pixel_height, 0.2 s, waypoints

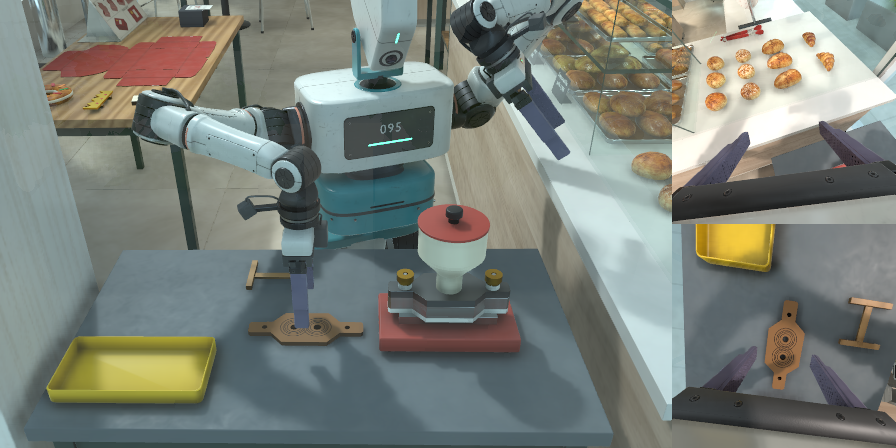R -75 719 920, 0 100 0, 4 0 100, 98. L 387 491 1096, 63 77 -14, -22 0 -97, 128. Base. Camera 788, -1 52 85, 100 3 0

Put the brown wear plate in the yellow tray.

R304307054500500500500 L557134297500500500500 B500500500
